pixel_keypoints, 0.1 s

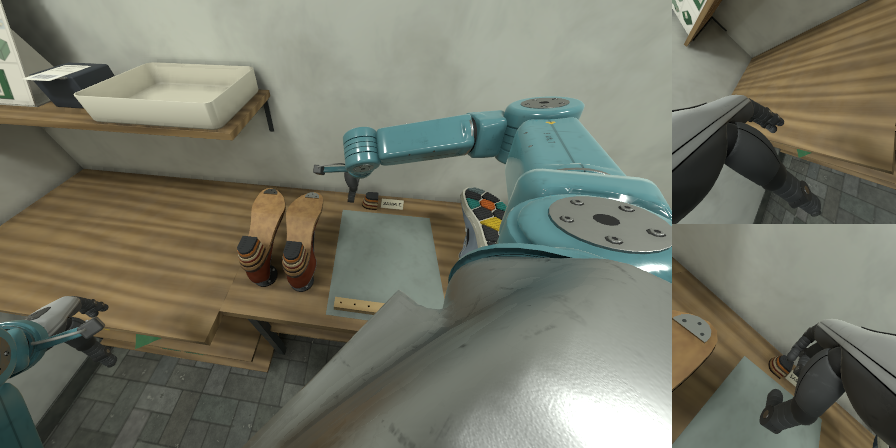R 45 -93 643, -1 65 76, 13 -75 64, 29, tips 16 16 107, 16 77 108, 6 44 74. L -426 199 409, 0 65 76, 67 56 -48, 96, tips 15 12 123, 21 -106 124, 4 -106 125. Base. Head -42 49. Camera 627, 0 -65 -76

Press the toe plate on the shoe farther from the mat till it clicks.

R527405494523466498524452490t500500500i500500500m500500500 L202625501274701501263625501 B500500500 E501500
